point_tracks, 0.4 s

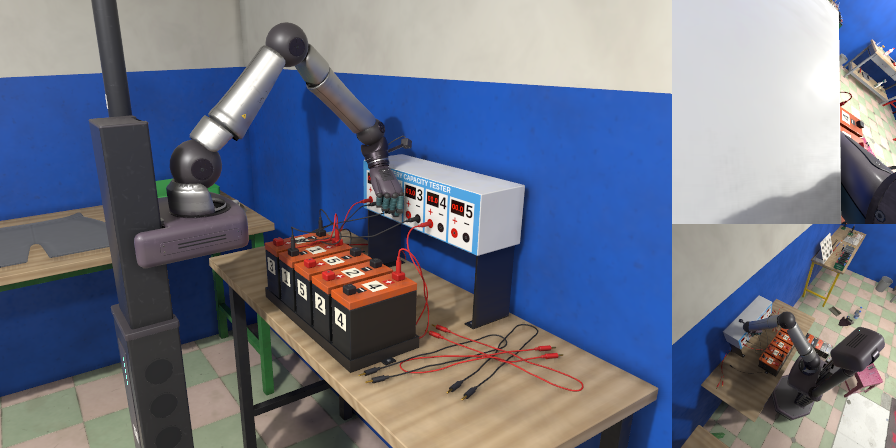R 151 -25 1513, -1 87 48, 39 45 -80, 0, tips 16 37 105, 19 56 108, 7 45 63, -10 43 56, -22 42 50. Base. Camera 1502, -2 -95 -32
0: (392.2, 174.4, 1.455)
1: (387.9, 212.6, 1.521)
2: (391.3, 215.7, 1.505)
3: (0.016, 0.037, 0.105)
4: (0.019, 0.056, 0.108)
5: (0.007, 0.045, 0.063)
6: (-0.010, 0.043, 0.056)
7: (-0.022, 0.042, 0.050)
base: (0.000, 0.000, 0.000)

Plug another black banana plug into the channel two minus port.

0: (395.5, 173.4, 1.461)
1: (391.0, 211.5, 1.527)
2: (394.3, 214.6, 1.511)
3: (0.020, 0.058, 0.091)
4: (0.024, 0.034, 0.091)
7: (-0.021, 0.041, 0.051)
